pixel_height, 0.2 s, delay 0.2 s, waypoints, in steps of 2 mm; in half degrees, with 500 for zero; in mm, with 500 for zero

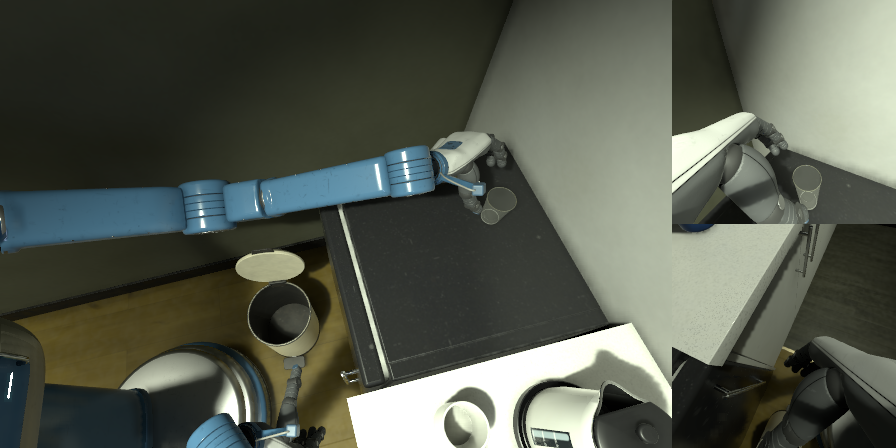R -121 915 6, 22 72 66, 24 61 -75, 136, tips 21 -16 175, 30 148 177, 6 149 178, -18 150 173, -40 147 146. L 297 706 451, 52 85 -7, -45 20 -87, 100, tips 21 -6 177, 33 -127 178, 9 -127 178, -14 -57 94, -30 -55 85. Camera 1722, -5 89 45, 100 6 0

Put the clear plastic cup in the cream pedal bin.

R306403404500500500500t500500500i500500500m500500500r500500500l500500500 L491193483500500500500t500500500i500500499m500499500r500500500l500500499
